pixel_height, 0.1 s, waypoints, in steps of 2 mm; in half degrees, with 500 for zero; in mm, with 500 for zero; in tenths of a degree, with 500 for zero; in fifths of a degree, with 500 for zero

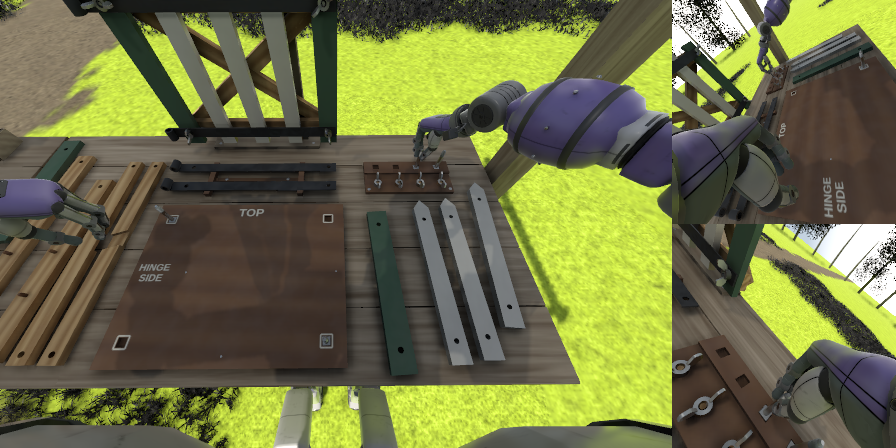R 238 444 478, 0 100 0, -38 0 92, 0, tips 15 40 124, 24 55 126, 6 55 126, -10 41 61. L -430 342 174, 0 100 0, -87 0 -50, 20, tips 15 -29 124, 24 -64 125, 7 -65 126, -10 -40 66. Base. Head 0 60. Camera 1333, 0 87 50, 100 0 0

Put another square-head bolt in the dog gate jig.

R423148453500499501499t501506498i499498500m500496498r500500500 L084234495500500500501i500499500m500498500r500500500 B500500500 E500499
